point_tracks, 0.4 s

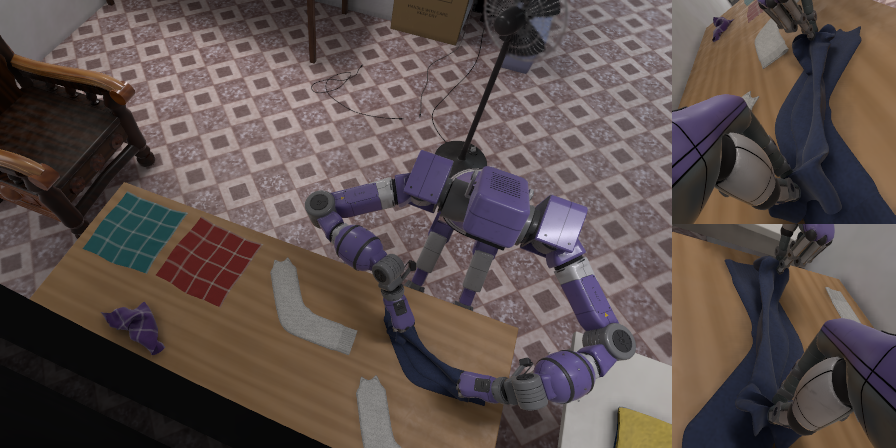R 196 303 1358, -1 51 86, 39 80 -47, 0, tips 15 38 125, 17 51 125, 7 45 63, -10 43 55. L 367 463 1264, -2 51 86, 96 26 -14, 0, tips 15 -37 125, 17 -52 126, 6 -45 62, -10 -43 56. Base. Camera 2184, 1 -52 -86
0: (405.4, 309.3, 1.255)
1: (398.0, 320.0, 1.363)
2: (401.0, 325.9, 1.354)
3: (0.015, 0.038, 0.125)
4: (0.017, 0.051, 0.125)
5: (0.007, 0.045, 0.063)
6: (-0.010, 0.043, 0.055)
10: (477.0, 377.6, 1.161)
11: (468.3, 388.0, 1.263)
12: (461.3, 385.8, 1.266)
13: (0.015, -0.037, 0.125)
14: (0.017, -0.052, 0.126)
15: (0.006, -0.045, 0.062)
16: (-0.010, -0.043, 0.056)
base: (0.000, 0.000, 0.000)

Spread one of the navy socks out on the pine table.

0: (407.7, 308.6, 1.294)
1: (400.3, 319.1, 1.402)
2: (403.2, 324.9, 1.392)
3: (0.019, 0.067, 0.111)
4: (0.023, 0.022, 0.110)
10: (477.2, 375.5, 1.200)
11: (468.7, 385.8, 1.302)
12: (461.9, 383.6, 1.304)
13: (0.018, -0.063, 0.115)
14: (0.021, -0.027, 0.115)
15: (0.006, -0.045, 0.063)
